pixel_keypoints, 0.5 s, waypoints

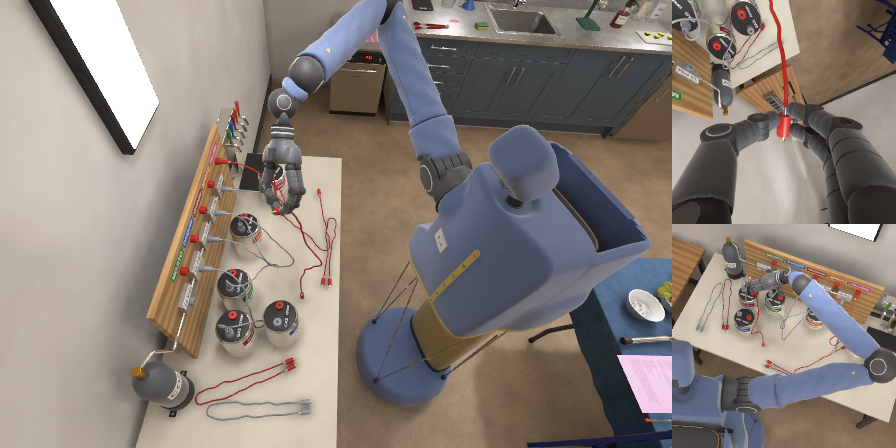R -148 -47 926, -5 98 18, 88 13 -46, 9, tips 0 -17 176, 15 13 178, -15 17 178. Base. Camera 1460, 6 -57 -82

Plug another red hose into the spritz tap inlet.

R446411514442477512448478517t500524488i500481491m500480491 B500500500
